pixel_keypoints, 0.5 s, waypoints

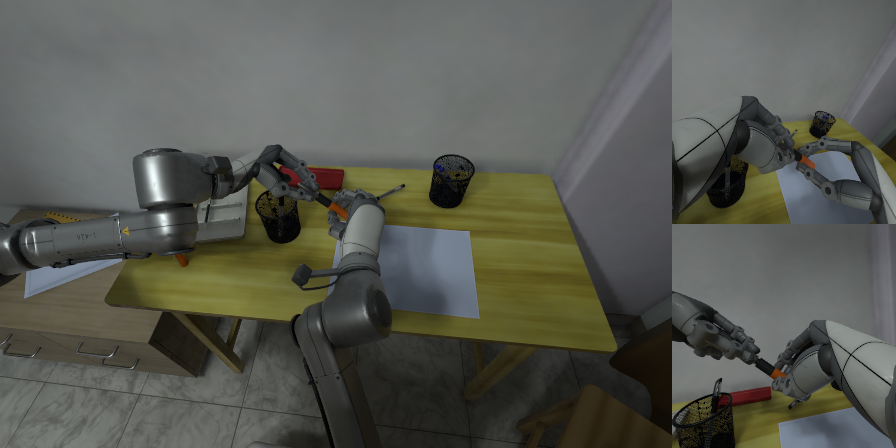R 4 -32 629, -35 -28 90, 51 -86 -7, 9, tips 16 33 135, 25 59 135, 5 59 134, -12 69 132. L -50 -60 607, 77 47 44, -18 81 -55, 4, tips 17 -40 134, 25 -59 135, 7 -61 135, -11 -46 60. Base. Camera 627, -6 -62 -78

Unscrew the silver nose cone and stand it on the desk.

R528499500498480499504466500t508541481i495475487m501488493r500500500 L415392494473450495471446500t499484494i498507497m499511495r500501501 B500500500
